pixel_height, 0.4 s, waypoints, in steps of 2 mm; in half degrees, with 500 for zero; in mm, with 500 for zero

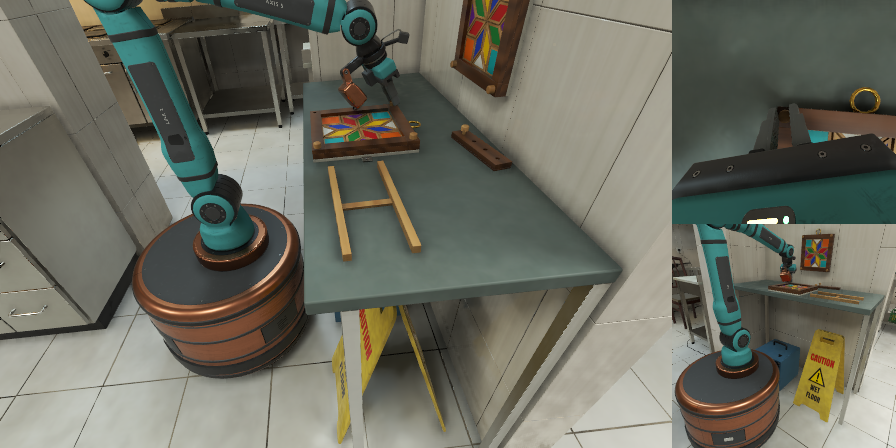R 142 322 948, 43 89 16, 36 0 -93, 16. Camera 1232, -4 63 78, 100 6 0

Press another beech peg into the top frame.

R393098454500501500515
